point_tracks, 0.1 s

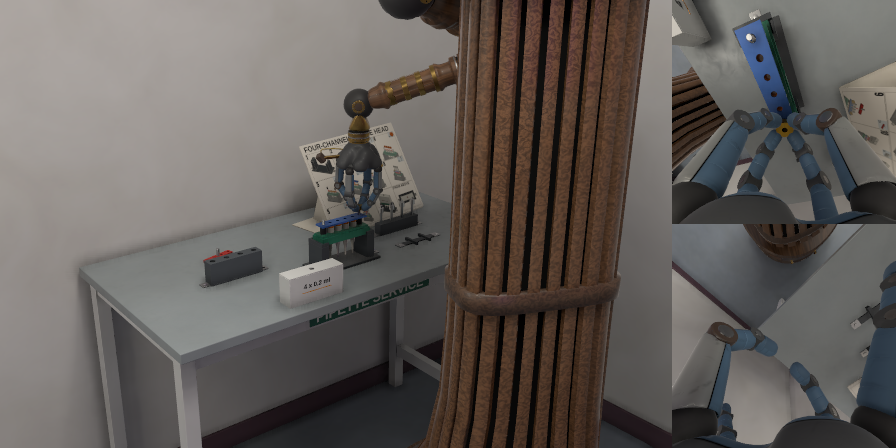R 499 -112 2390, 1 93 35, -62 -27 74, 32, tips 0 -25 163, 146 0 157, 0 26 163, -146 0 157. L 64 -56 2275, 1 94 35, -89 -15 43, 19, tips 0 20 179, 19 1 178, 0 -18 178, -20 1 179. Base. Camera 909, -1 -94 -35
0: (507.7, 145.1, 2.348)
1: (512.1, 186.8, 2.371)
2: (498.5, 182.6, 2.409)
3: (0.000, -0.025, 0.163)
4: (0.146, 0.000, 0.157)
5: (0.000, 0.026, 0.163)
6: (-0.146, 0.000, 0.157)
10: (357.8, 161.5, 2.233)
11: (351.5, 202.0, 2.283)
12: (364.0, 203.9, 2.267)
13: (0.000, 0.020, 0.179)
14: (0.019, 0.001, 0.178)
15: (0.000, -0.018, 0.178)
16: (-0.020, 0.001, 0.179)
base: (0.000, 0.000, 0.000)

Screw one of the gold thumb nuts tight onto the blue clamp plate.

0: (507.7, 145.1, 2.348)
1: (512.1, 186.8, 2.371)
2: (498.4, 182.6, 2.409)
4: (0.145, 0.000, 0.158)
6: (-0.147, 0.000, 0.157)
10: (358.0, 163.5, 2.235)
11: (354.1, 204.3, 2.281)
12: (361.9, 205.5, 2.271)
13: (0.000, 0.011, 0.174)
14: (0.003, 0.000, 0.171)
15: (0.001, -0.004, 0.170)
16: (-0.006, 0.000, 0.171)
